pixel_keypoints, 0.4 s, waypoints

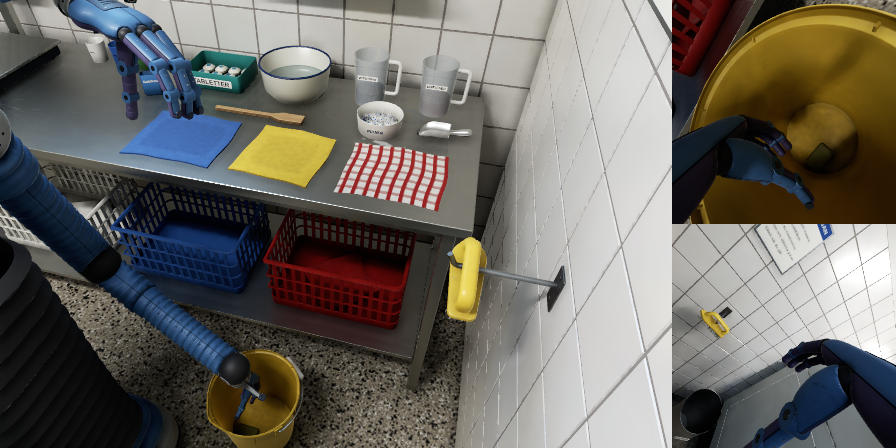R -238 -155 631, 21 89 40, 80 8 -59, 116, tips 15 -27 139, 23 111 142, 6 111 142, -11 112 137. L -286 568 1451, -24 90 35, -30 28 -91, 64, tips 15 -2 143, 23 -81 143, 6 -81 142, -11 -81 138. Camera 1611, 0 -71 -70

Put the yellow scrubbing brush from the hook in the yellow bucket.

R289186499 L409688422395750426408727423t500500500i500500500m500500500r500500500
